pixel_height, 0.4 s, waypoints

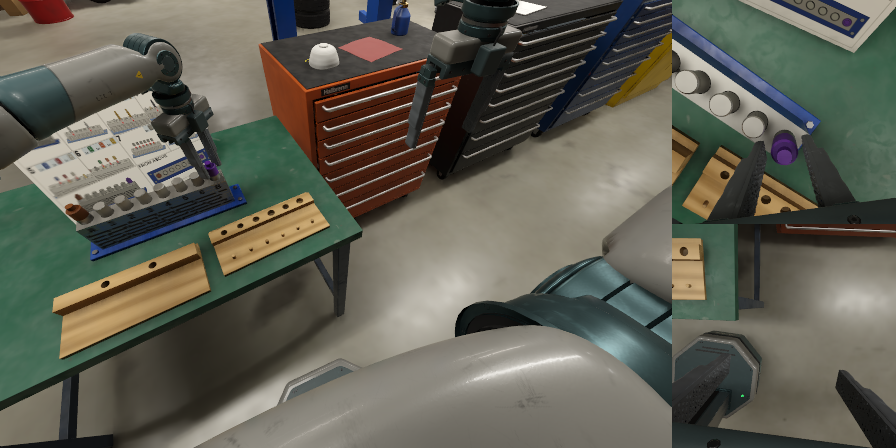R 211 295 446, 0 100 0, 92 0 39, 128. L -337 451 521, 0 100 0, 29 0 96, 44. Base. Camera 582, 0 80 59, 100 0 0

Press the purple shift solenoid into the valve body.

R440131287 L202156187500500499536 B500500500
